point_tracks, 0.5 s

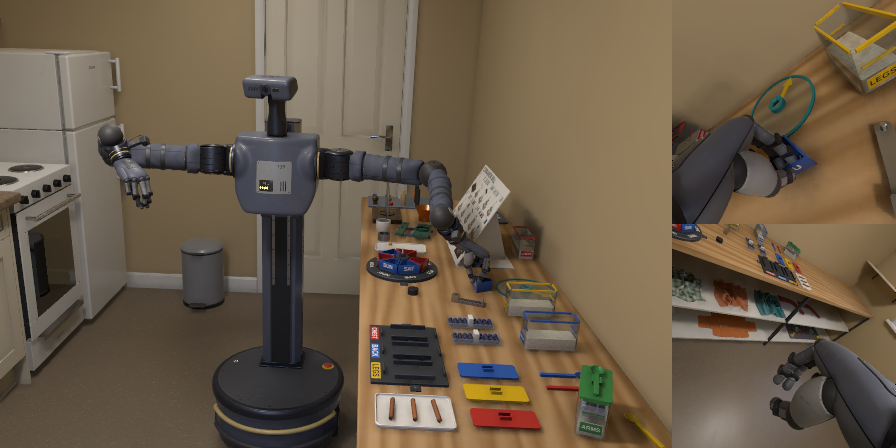R -579 -62 1880, 3 96 27, 74 16 -65, 15, tips 15 32 124, 23 62 126, 7 62 125, -10 40 66, -22 39 59. L 422 166 1911, 3 95 30, -100 4 -5, 0, tips 15 -39 125, 24 -54 126, 6 -55 125, -10 -40 66, -21 -39 59. Base. Camera 744, 3 -96 -29
0: (135.8, 162.4, 1.847)
1: (137.2, 201.4, 1.891)
2: (143.6, 203.1, 1.868)
3: (0.015, 0.032, 0.124)
4: (0.023, 0.062, 0.126)
5: (0.007, 0.062, 0.125)
6: (-0.010, 0.040, 0.066)
7: (-0.022, 0.039, 0.059)
10: (476.3, 240.5, 1.876)
11: (471.5, 278.2, 1.911)
12: (478.0, 277.9, 1.912)
13: (0.015, -0.039, 0.125)
14: (0.024, -0.054, 0.126)
15: (0.006, -0.055, 0.125)
16: (-0.010, -0.040, 0.066)
17: (-0.021, -0.039, 0.059)
base: (0.000, 0.000, 0.000)

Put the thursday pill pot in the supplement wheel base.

7: (-0.021, 0.039, 0.059)
10: (476.9, 229.4, 1.868)
11: (471.9, 267.5, 1.903)
12: (478.7, 267.3, 1.903)
13: (0.017, -0.055, 0.119)
14: (0.022, -0.048, 0.123)
15: (0.006, -0.048, 0.122)
16: (-0.010, -0.040, 0.060)
17: (-0.020, -0.040, 0.055)
